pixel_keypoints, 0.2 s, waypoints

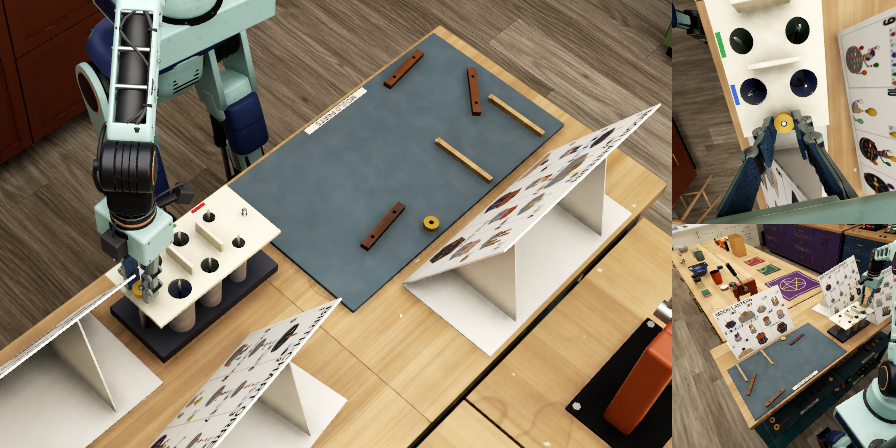R -293 89 1631, -9 58 81, 79 53 -30, 25. Base. Camera 1539, 9 -58 -81

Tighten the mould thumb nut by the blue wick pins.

R301519500295575499316598500 B500500500
